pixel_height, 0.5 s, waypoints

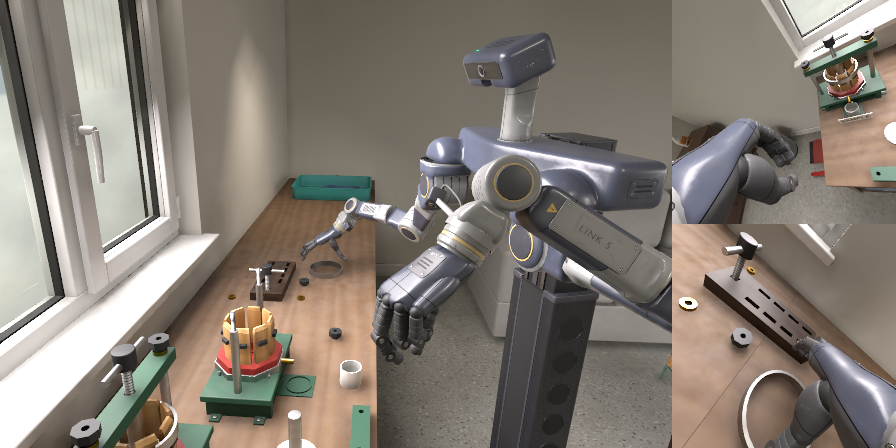R -38 677 1609, -2 100 -1, -100 -2 3, 96, tips 15 -34 109, 21 128 109, 4 128 110, -12 129 107, -30 123 86. L 92 331 506, 0 100 0, 93 0 37, 16, tips 15 -31 125, 24 -63 125, 6 -63 125, -10 -41 66, -21 -39 60. Base. Camera 735, 0 31 95, 100 -1 0

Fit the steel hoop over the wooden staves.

R325261045500511500500t500499500i500499500m500500500r500500500l500501499 L405346404500500500499t500499500i500500500m500498500r500500500l500500500 B500500500
